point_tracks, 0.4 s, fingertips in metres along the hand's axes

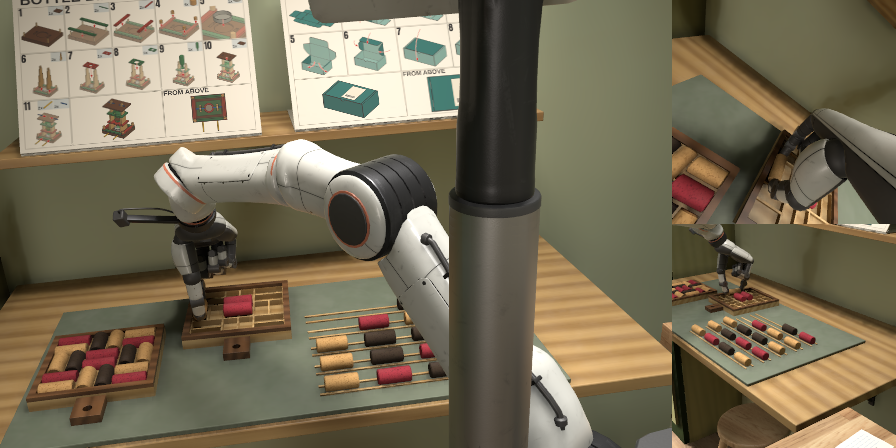R -250 141 1267, 6 95 30, -14 -29 95, 28, tips 21 33 177, 21 101 178, 9 64 89, -14 60 80, -31 60 72. Base. Camera 629, -6 -93 -36
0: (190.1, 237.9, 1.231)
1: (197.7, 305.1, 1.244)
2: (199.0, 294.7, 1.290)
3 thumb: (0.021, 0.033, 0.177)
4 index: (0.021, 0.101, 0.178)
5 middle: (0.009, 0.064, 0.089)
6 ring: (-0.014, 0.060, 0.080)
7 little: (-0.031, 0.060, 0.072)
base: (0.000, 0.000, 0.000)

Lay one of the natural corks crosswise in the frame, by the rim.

0: (189.9, 240.3, 1.223)
1: (197.6, 307.4, 1.242)
2: (198.8, 294.8, 1.290)
3 thumb: (0.020, 0.031, 0.176)
4 index: (0.021, 0.103, 0.178)
